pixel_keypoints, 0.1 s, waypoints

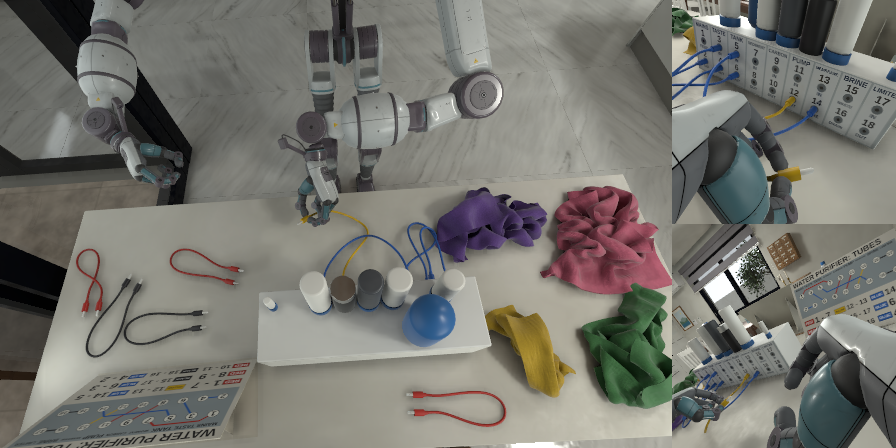R -423 -145 966, 93 19 33, 4 81 -58, 12, tips 24 36 133, 26 81 136, 9 55 93. L -79 -12 998, -40 76 51, -74 -59 31, 0, tips 23 -43 133, 28 -70 136, 8 -56 78. Base. Camera 970, -5 -43 -90

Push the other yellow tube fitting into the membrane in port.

R298403500347416497345425502t500500500i500500500m500500500 L487438490473491490479496491t504479487i503521486m500500500 B500500499
